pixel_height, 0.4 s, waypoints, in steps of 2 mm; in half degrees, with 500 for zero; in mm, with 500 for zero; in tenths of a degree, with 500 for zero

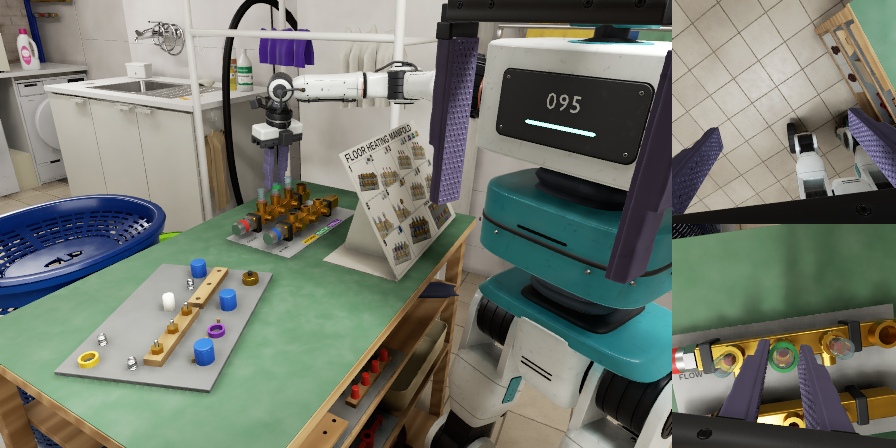R -163 415 1213, -12 98 13, 73 0 68, 29. L 125 121 288, 0 100 0, -55 0 83, 128. Base. Camera 1328, 0 41 91, 100 -1 0

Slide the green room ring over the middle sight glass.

R274188446500500500496 L521215604 B500500500
